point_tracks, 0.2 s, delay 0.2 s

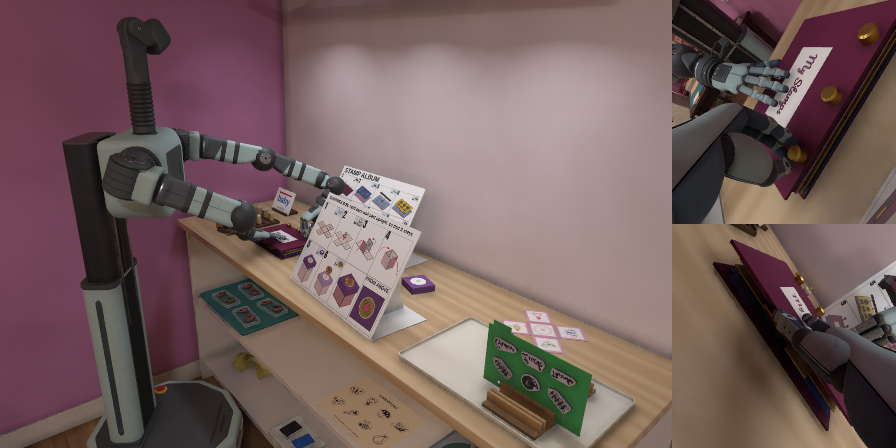R -263 102 1741, 13 87 47, 64 -43 63, 41, tips 58 74 73, 29 123 78, 5 132 82, -20 125 78. L -97 38 1785, -1 94 34, 93 -12 36, 0, tips 2 -38 101, 19 -53 106, 3 -48 105, -8 -34 56. Base. Camera 690, 0 -94 -34
0: (254.7, 222.3, 1.685)
1: (255.2, 255.7, 1.721)
2: (267.8, 247.6, 1.760)
3: (0.058, 0.074, 0.073)
4: (0.029, 0.123, 0.078)
5: (0.005, 0.132, 0.082)
6: (-0.020, 0.125, 0.078)
10: (308.1, 202.0, 1.745)
11: (311.1, 232.9, 1.789)
12: (305.9, 233.6, 1.782)
13: (0.002, -0.038, 0.101)
14: (0.019, -0.053, 0.106)
15: (0.003, -0.048, 0.105)
16: (-0.008, -0.034, 0.056)
base: (0.000, 0.000, 0.000)

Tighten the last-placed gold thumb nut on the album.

0: (255.0, 223.5, 1.686)
1: (256.5, 256.1, 1.726)
2: (266.0, 250.3, 1.755)
3: (0.057, 0.074, 0.073)
5: (0.006, 0.121, 0.093)
6: (-0.019, 0.125, 0.078)
10: (307.9, 201.6, 1.747)
11: (311.3, 232.4, 1.793)
12: (305.2, 233.4, 1.783)
13: (0.002, -0.035, 0.101)
14: (0.019, -0.054, 0.106)
15: (0.003, -0.050, 0.105)
